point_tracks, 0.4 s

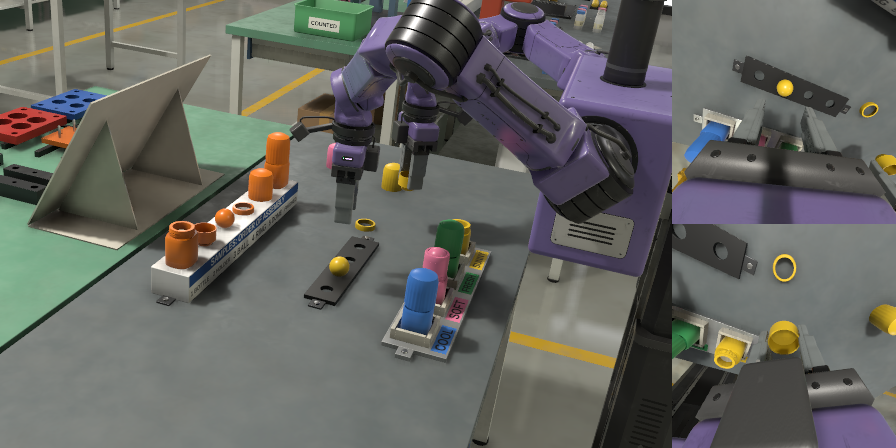R 146 -89 1568, -9 90 43, -27 -43 86, 39. L 16 -26 1350, -8 90 42, 15 -41 90, 52. Base. Camera 682, 9 -90 -42
0: (418.0, 118.9, 1.517)
1: (415.1, 183.3, 1.542)
2: (404.4, 171.6, 1.593)
10: (351.1, 140.6, 1.299)
11: (347.3, 199.7, 1.382)
12: (341.6, 216.3, 1.318)
base: (0.000, 0.000, 0.000)

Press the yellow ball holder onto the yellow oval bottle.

0: (464.5, 127.5, 1.430)
1: (459.6, 194.3, 1.461)
2: (449.4, 184.3, 1.501)
10: (351.1, 140.5, 1.299)
11: (347.3, 199.6, 1.382)
12: (341.5, 216.2, 1.318)
